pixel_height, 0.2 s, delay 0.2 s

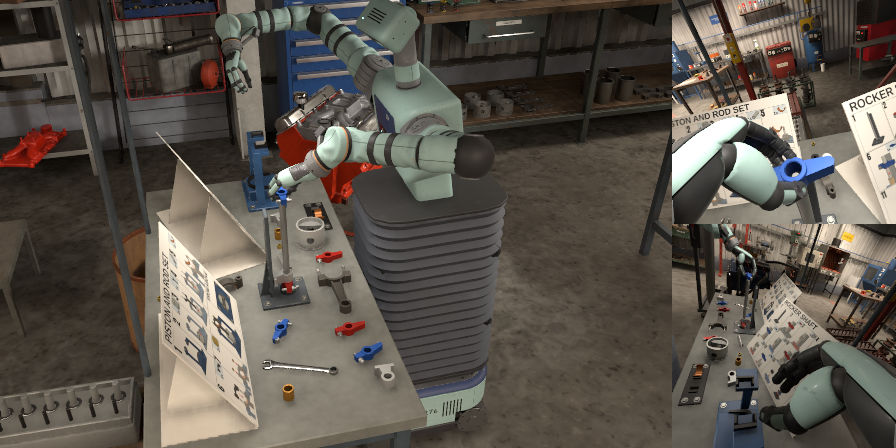R -287 737 1974, 44 88 -17, -37 0 -93, 25, tips 13 20 105, 20 58 105, 6 58 106. L -140 775 1380, -31 85 42, 85 5 52, 21, tips 12 -22 104, 20 -55 105, 5 -55 105. Base. Camera 1074, -1 53 85, 100 2 0

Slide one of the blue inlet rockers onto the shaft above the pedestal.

R245086338500500500501t500500500i500501500 L281196288500500500485t502483495i498511497m500506497
